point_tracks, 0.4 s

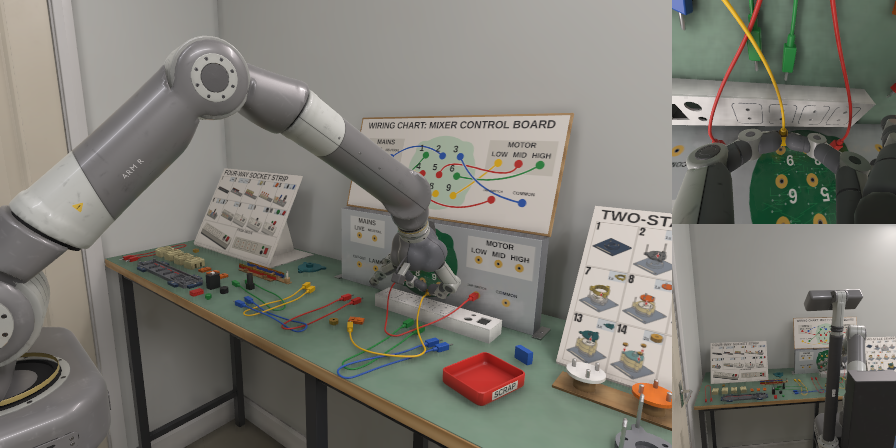R 204 147 980, 28 73 62, -78 -21 59, 4, tips 0 -15 159, 30 122 158, 0 12 160, -30 126 155. Base. Camera 416, -1 -98 -22
0: (418.2, 251.6, 0.906)
1: (431.8, 290.6, 0.973)
2: (422.1, 287.4, 0.987)
3: (0.000, -0.015, 0.159)
4: (0.030, 0.122, 0.158)
5: (0.000, 0.012, 0.160)
6: (-0.030, 0.126, 0.155)
base: (0.000, 0.000, 0.000)

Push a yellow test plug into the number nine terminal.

0: (419.3, 250.5, 0.906)
1: (431.7, 289.6, 0.974)
2: (423.5, 287.0, 0.986)
3: (0.000, -0.001, 0.149)
4: (0.030, 0.123, 0.158)
5: (0.000, -0.009, 0.146)
6: (-0.030, 0.127, 0.155)
